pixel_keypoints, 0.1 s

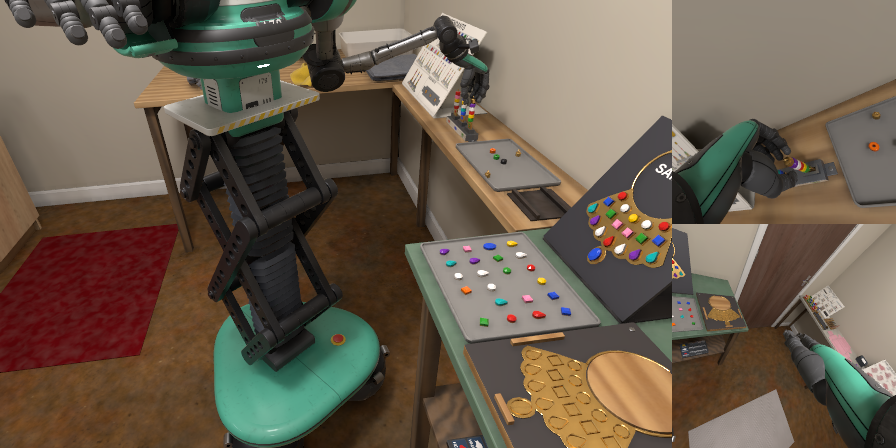R -223 -162 394, 4 83 55, 70 37 -61, 30, tips 55 104 74, 27 143 97, 5 153 102, -18 145 97, -40 123 85. L 397 -365 1280, 4 84 55, -92 25 -31, 25, tips 15 -27 125, 21 -67 126, 4 -67 125, -12 -67 122, -28 -69 110. Base. Camera 1334, -4 -84 -55

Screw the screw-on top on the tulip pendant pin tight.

R196078500244225496262234503i500500500m500500499r500500500l500500500 L641248499631315497637310502t500497500i500502500m500501500r500501500l500502500 B500500500
